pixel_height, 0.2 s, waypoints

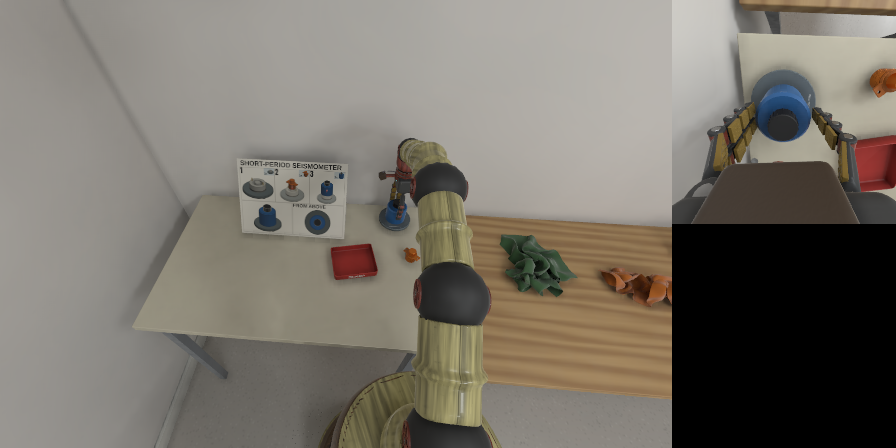R 249 863 815, 0 100 0, -1 0 -100, 90. Base. Camera 943, 0 76 64, 100 0 0

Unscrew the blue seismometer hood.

R396207080500505500480
